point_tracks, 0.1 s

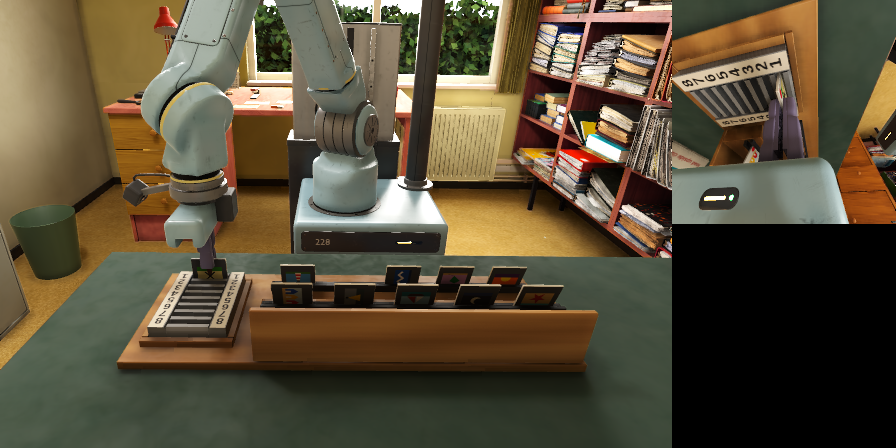R -172 44 587, -1 91 42, -1 -42 91, 2. Base. Camera 355, 2 -91 -42
0: (195.9, 170.7, 0.536)
1: (205.2, 259.8, 0.578)
2: (209.3, 252.0, 0.597)
base: (0.000, 0.000, 0.000)

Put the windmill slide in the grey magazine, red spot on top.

0: (195.8, 170.6, 0.536)
1: (203.2, 263.4, 0.569)
2: (210.9, 248.6, 0.606)
